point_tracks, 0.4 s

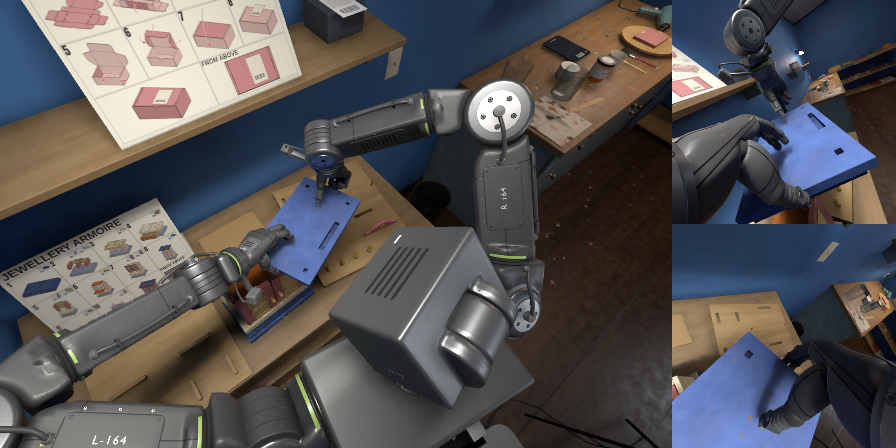R -24 -73 805, -17 75 64, 43 -53 73, 65, tips 12 1 104, 20 79 105, 5 79 105, -8 34 55, -18 32 50. L -116 62 718, 37 29 88, -34 93 -17, 62, tips 12 1 104, 20 -73 106, 5 -74 105, -8 -33 55, -18 -33 50. Base. Camera 1069, 4 -53 -85
0: (333.1, 148.9, 0.728)
1: (316.7, 201.4, 0.774)
2: (332.5, 185.3, 0.836)
3: (0.012, 0.001, 0.104)
4: (0.020, 0.079, 0.105)
5: (0.005, 0.079, 0.105)
6: (-0.008, 0.034, 0.055)
7: (-0.018, 0.032, 0.050)
10: (248.4, 237.7, 0.612)
11: (274.6, 269.9, 0.711)
12: (288.4, 234.1, 0.725)
13: (0.012, 0.001, 0.104)
14: (0.020, -0.073, 0.106)
15: (0.005, -0.074, 0.105)
16: (-0.008, -0.033, 0.055)
17: (-0.018, -0.033, 0.050)
base: (0.000, 0.000, 0.000)

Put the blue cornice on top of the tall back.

0: (301.2, 166.9, 0.736)
1: (286.5, 215.7, 0.786)
2: (302.5, 202.7, 0.837)
4: (0.019, 0.056, 0.104)
5: (0.005, 0.059, 0.103)
7: (-0.018, 0.033, 0.049)
10: (208.7, 249.2, 0.627)
11: (240.9, 277.2, 0.725)
12: (254.1, 249.2, 0.736)
13: (0.015, -0.035, 0.099)
15: (0.005, -0.073, 0.105)
17: (-0.017, -0.033, 0.050)
